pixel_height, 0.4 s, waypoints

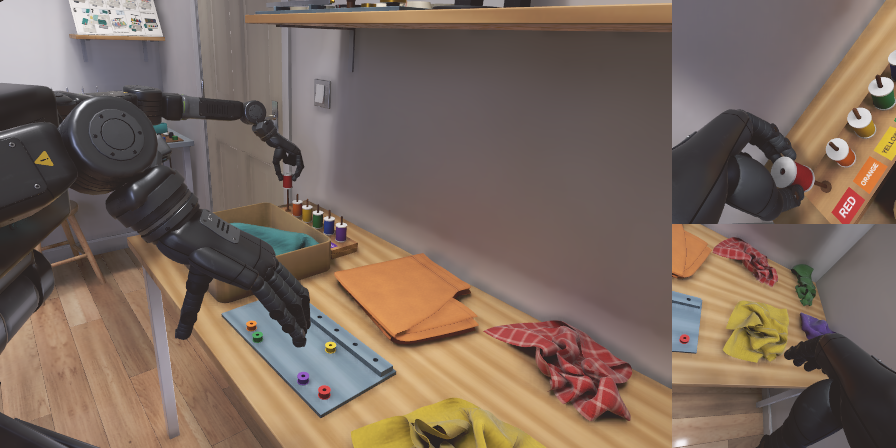R -92 288 407, 0 100 0, 99 0 14, 96, tips 15 -12 123, 21 106 124, 4 106 125, -13 107 122, -28 104 102. L -137 415 1385, 0 100 0, -97 0 -23, 25, tips 16 -24 125, 24 -64 125, 6 -64 126, -10 -42 59, -21 -40 54. Base. Camera 559, 1 38 92, 100 -3 0

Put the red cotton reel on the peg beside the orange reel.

R240325271 L288184117500500500485t500492498i499504499m500505498r500500500l499500501 B500500500
